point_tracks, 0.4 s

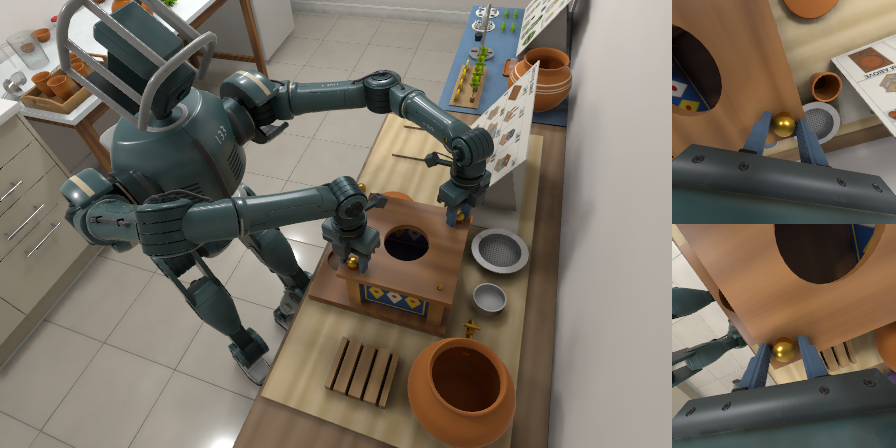R 39 83 917, 10 63 77, 83 38 -41, 40. L 282 -18 969, 9 62 78, 80 -51 32, 36. Base. Camera 955, -9 -62 -78
0: (348.9, 227.1, 0.824)
1: (341.5, 255.4, 0.929)
2: (364.5, 266.9, 0.905)
10: (464.9, 178.5, 0.876)
11: (465.8, 209.2, 0.978)
12: (448.6, 221.4, 0.960)
base: (0.000, 0.000, 0.000)

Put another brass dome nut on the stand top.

0: (327.7, 227.6, 0.772)
1: (322.2, 258.0, 0.877)
2: (346.7, 269.4, 0.853)
10: (452.9, 155.3, 0.869)
11: (453.5, 188.4, 0.972)
12: (437.7, 201.3, 0.951)
